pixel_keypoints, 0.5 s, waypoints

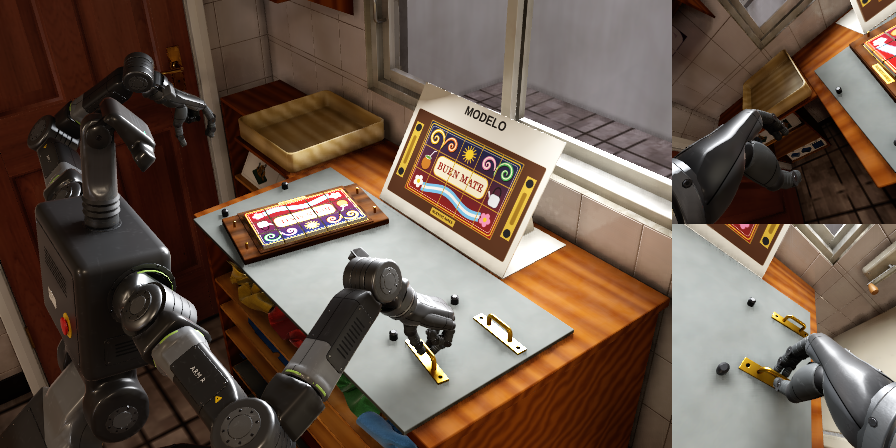R 160 215 1271, 7 84 54, 92 -26 28, 5, tips 15 36 124, 24 56 125, 7 57 125, -10 40 63, -21 39 57. L -349 -219 1804, 6 84 55, -77 39 -50, 58, tips 15 -10 125, 24 -84 125, 7 -83 125, -10 -40 66, -21 -39 60. Base. Camera 1811, -7 -84 -54

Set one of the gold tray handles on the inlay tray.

R579544526575627525585622524t501509497i499495498m500496498r500501494l500500496 L352301500t500500500i500500500m500500500r500500500l500500500 B500500500
